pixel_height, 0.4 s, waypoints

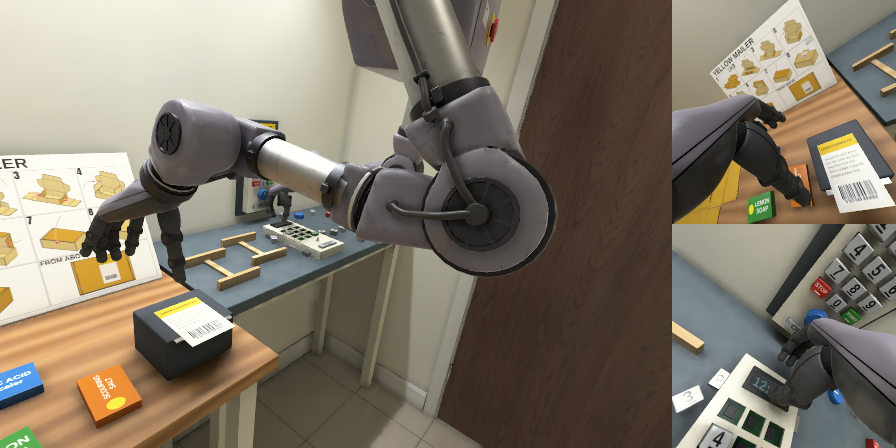R -145 389 1141, 2 100 0, -80 2 61, 40, tips 15 19 125, 23 73 125, 5 74 125, -11 40 62, -27 38 56. L -238 255 471, 0 100 0, 90 0 -44, 96, tips 15 12 123, 26 -105 124, 5 -106 125, -16 -106 122, -40 -102 103. Base. Camera 443, 4 32 94, 99 -13 0

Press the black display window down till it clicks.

R276215052501500502500t500500500i500500500m500500500r500499503l500499503 L149261188
